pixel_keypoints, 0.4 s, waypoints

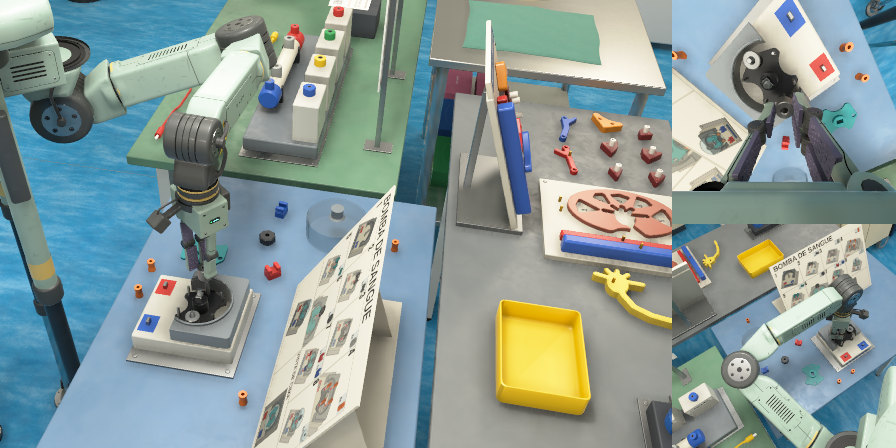R -216 63 1206, -6 75 66, -65 -53 55, 21. Base. Camera 975, 6 -75 -66

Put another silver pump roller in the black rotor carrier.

R365477504373565508367555499 B500500500
